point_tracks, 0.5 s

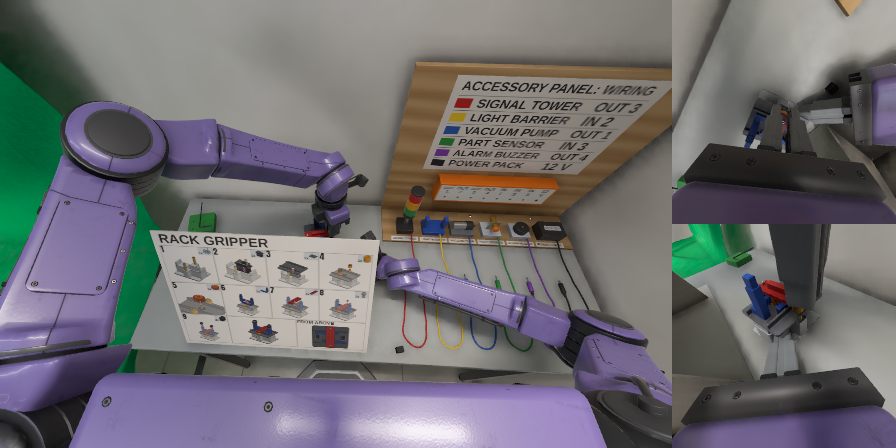R -5 76 743, -76 -19 62, 54 -71 45, 0. L -10 12 720, 0 54 84, 44 76 -49, 12. Base. Head 1 58. Camera 1538, 0 -54 -84
0: (369.9, 262.7, 0.669)
1: (331.3, 253.2, 0.739)
2: (335.2, 247.7, 0.748)
10: (330.7, 199.8, 0.619)
11: (334.0, 232.0, 0.712)
12: (328.9, 223.0, 0.728)
base: (0.000, 0.000, 0.000)
head: (0.026, 1.004)

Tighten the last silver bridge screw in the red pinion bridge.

0: (369.8, 263.1, 0.671)
1: (331.4, 253.9, 0.742)
2: (335.5, 248.4, 0.751)
10: (329.8, 198.8, 0.621)
11: (333.6, 229.2, 0.717)
12: (327.9, 223.9, 0.726)
